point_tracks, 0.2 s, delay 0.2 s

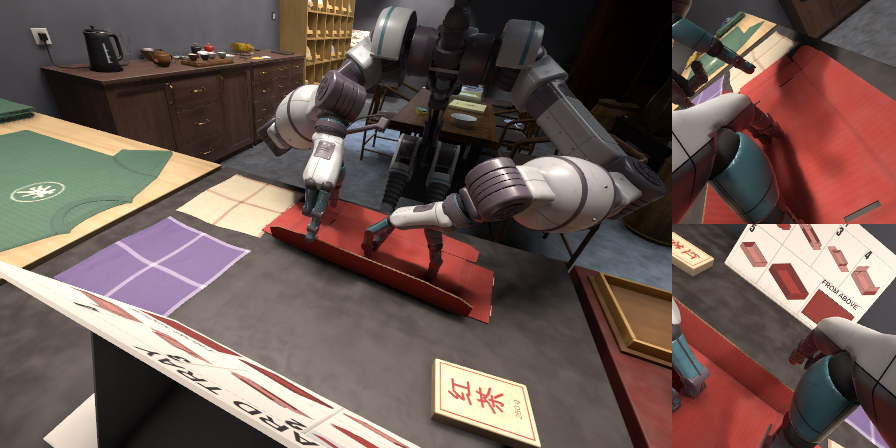R -29 -15 659, -10 82 56, -32 51 -80, 85, tips 21 -14 152, 22 128 153, 8 54 93. L 146 77 680, -13 82 55, 88 35 -31, 119, tips 22 13 150, 30 -128 154, 6 -131 154. Base. Camera 1271, 10 -82 -56
0: (325.9, 164.5, 0.591)
1: (329.4, 204.8, 0.700)
2: (312.3, 228.7, 0.617)
3: (0.021, -0.014, 0.152)
4: (0.022, 0.128, 0.153)
5: (0.008, 0.054, 0.093)
10: (415.1, 211.9, 0.614)
11: (430.8, 269.7, 0.659)
12: (371.5, 245.8, 0.702)
13: (0.022, 0.013, 0.150)
14: (0.030, -0.128, 0.154)
15: (0.006, -0.131, 0.154)
base: (0.000, 0.000, 0.000)

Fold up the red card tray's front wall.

0: (333.2, 159.9, 0.600)
1: (334.4, 202.8, 0.703)
2: (320.1, 222.4, 0.627)
3: (0.021, -0.006, 0.153)
4: (0.021, 0.119, 0.154)
10: (412.2, 219.5, 0.623)
11: (427.0, 274.2, 0.670)
12: (373.0, 253.6, 0.710)
13: (0.025, 0.009, 0.151)
14: (0.030, -0.129, 0.154)
15: (0.005, -0.122, 0.157)
